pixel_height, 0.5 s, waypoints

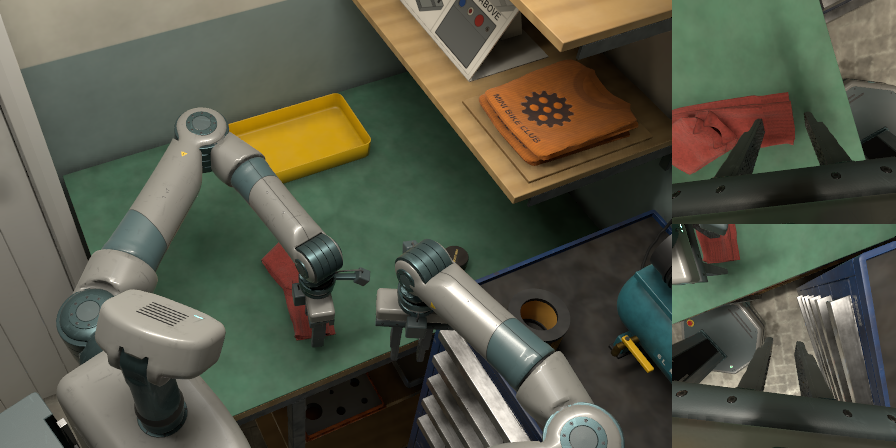R 165 1257 718, 0 100 1, 100 0 -5, 34. L 0 1420 868, -2 100 7, 19 7 -98, 62. Base. Camera 1449, 2 78 62, 100 -3 0

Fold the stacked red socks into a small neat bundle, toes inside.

R407351191500501500500 L312325011500500500484 B501500499
